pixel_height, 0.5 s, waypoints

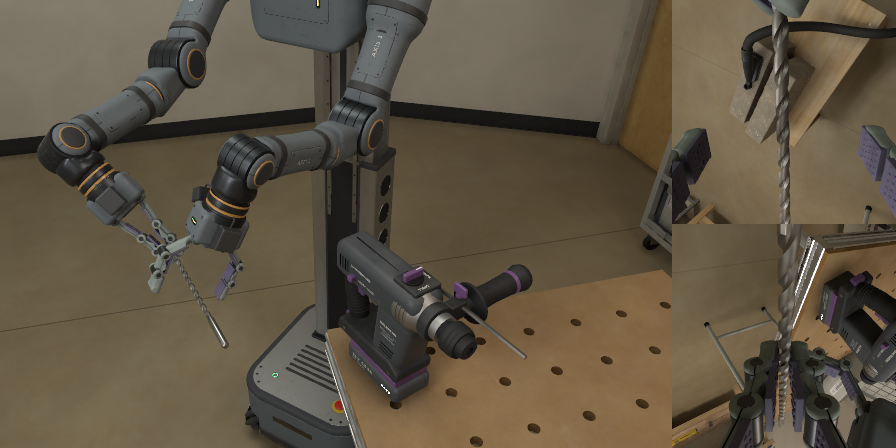R -274 614 812, 68 69 -24, 72 -56 40, 7. L -231 630 728, -44 86 -25, 75 51 42, 100. Camera 802, 0 57 82, 100 0 0

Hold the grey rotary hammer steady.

R169249188500500500493 L206253233496500496500
